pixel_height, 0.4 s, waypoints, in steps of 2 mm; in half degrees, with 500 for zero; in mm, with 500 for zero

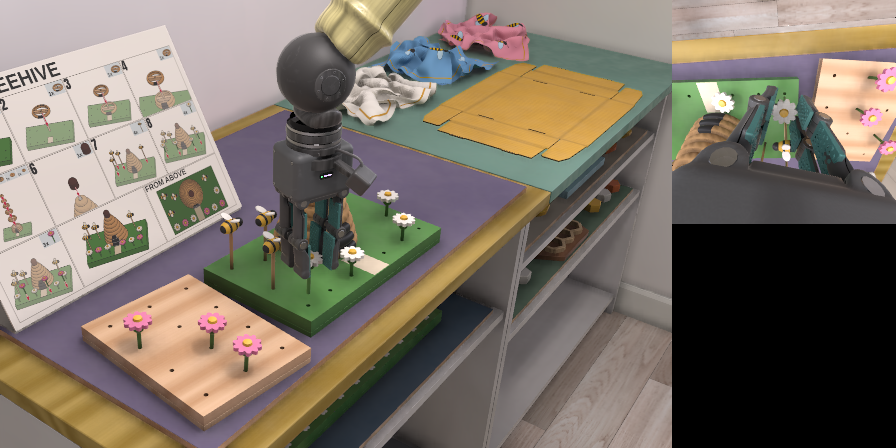R -7 540 888, 0 100 0, -82 0 -57, 28. Camera 1414, 2 49 87, 100 -5 0

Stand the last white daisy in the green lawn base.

R308253435500500500490
